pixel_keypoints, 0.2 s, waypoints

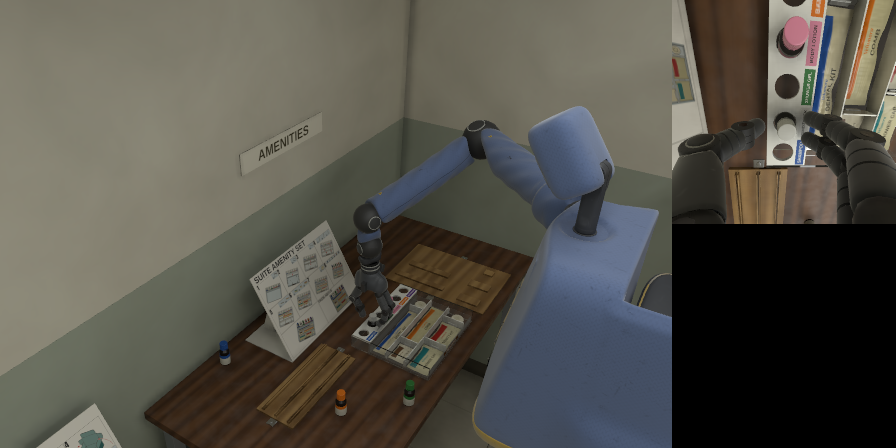R 118 298 2010, 6 88 48, 83 23 -51, 49, tips 0 -37 177, 15 35 178, -15 35 178. Base. Camera 1365, 0 -86 -52

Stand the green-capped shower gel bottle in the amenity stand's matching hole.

R534588500525629501545639499t500499500i500501500m500501500 B500500500
